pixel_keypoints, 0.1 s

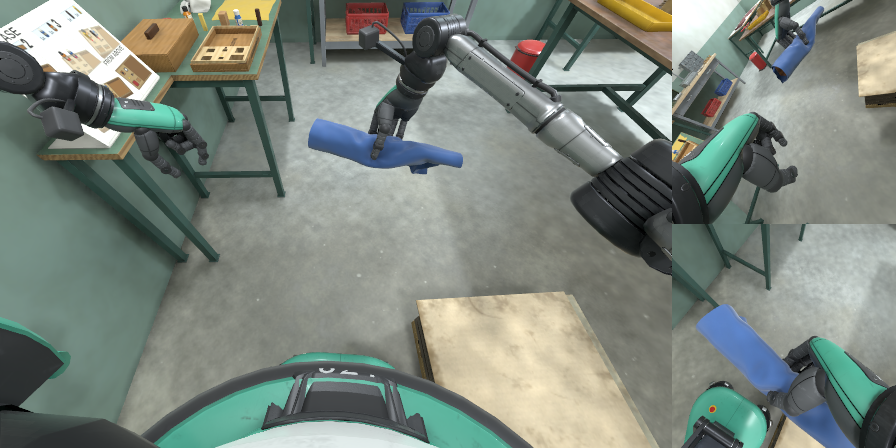R 82 -159 551, -26 88 41, -7 -44 90, 23, tips 19 19 125, 21 61 127, 4 53 126, -12 53 121, -28 51 109. L -275 -110 473, 1 56 83, -76 54 -36, 20, tips 15 -22 124, 16 -72 125, 6 -43 74, -10 -41 66, -21 -39 60. Base. Head 4 52. Camera 526, -1 -55 -83

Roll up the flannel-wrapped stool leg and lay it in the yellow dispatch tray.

R556299499538391511536388487t498522495i499485495m500494497r500499500l500498499 L312320500343417502362404498t500500500i500500500m500500500r500500500l501500499 B507501498
